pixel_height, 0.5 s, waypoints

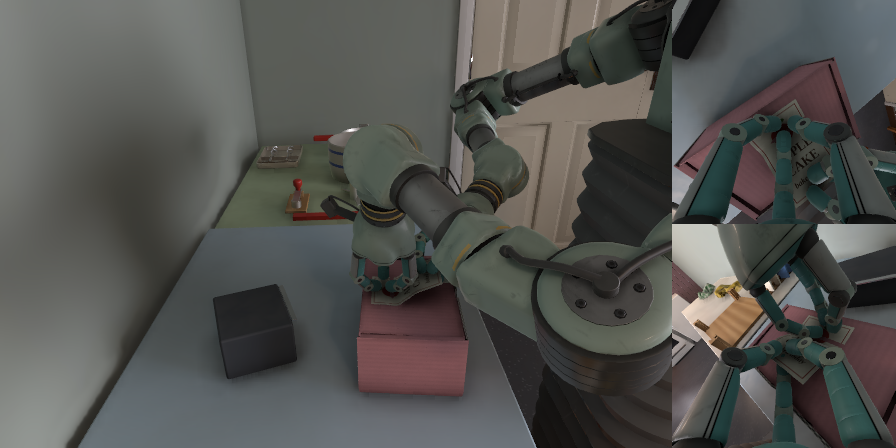R 126 369 581, -62 37 -69, -20 78 59, 7, tips 0 -11 146, 11 5 147, -10 6 147. L 54 392 590, 3 94 34, 9 -35 93, 10, tips 0 14 147, 11 -6 146, -11 -6 146. Base. Camera 509, -2 44 90, 100 5 0

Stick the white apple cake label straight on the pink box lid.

R431267141500500500513t500494500i504503500m492505499 L383282112500500500512t500500500i508494504m495495502 B500500500
